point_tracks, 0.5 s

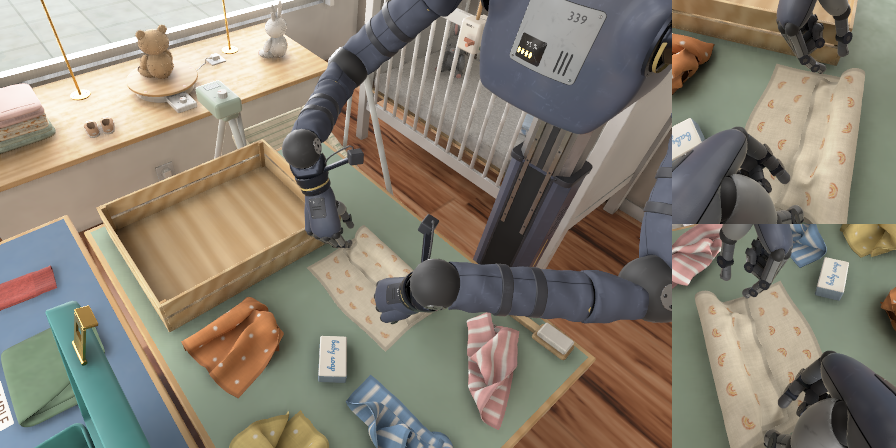R 27 20 997, 44 32 84, -8 94 -32, 13, tips 15 27 125, 15 67 125, 7 44 74, -10 40 66, -21 39 59. L 140 141 891, 45 31 84, 89 -8 -45, 13, tips 15 -27 124, 15 -67 125, 6 -43 74, -10 -40 66, -21 -39 59. Base. Camera 1604, 3 -69 -72
0: (321.5, 213.1, 0.897)
1: (348.4, 224.8, 1.003)
2: (347.3, 239.6, 0.992)
3: (0.015, 0.027, 0.125)
4: (0.015, 0.067, 0.125)
5: (0.007, 0.044, 0.074)
6: (-0.010, 0.040, 0.066)
7: (-0.021, 0.039, 0.059)
10: (385.8, 284.8, 0.791)
11: (417.0, 297.0, 0.884)
12: (400.6, 297.2, 0.899)
13: (0.015, -0.027, 0.124)
14: (0.015, -0.067, 0.125)
15: (0.006, -0.043, 0.074)
16: (-0.010, -0.040, 0.066)
17: (-0.021, -0.039, 0.059)
base: (0.000, 0.000, 0.000)

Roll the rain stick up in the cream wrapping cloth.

0: (343.4, 183.8, 0.883)
1: (357.4, 211.1, 0.990)
2: (353.1, 224.2, 0.975)
3: (0.015, 0.026, 0.124)
4: (0.015, 0.066, 0.125)
5: (0.006, 0.044, 0.074)
6: (-0.010, 0.040, 0.065)
10: (409.9, 268.8, 0.764)
11: (428.1, 294.9, 0.859)
12: (410.3, 294.3, 0.869)
14: (0.015, -0.066, 0.125)
17: (-0.022, -0.040, 0.059)
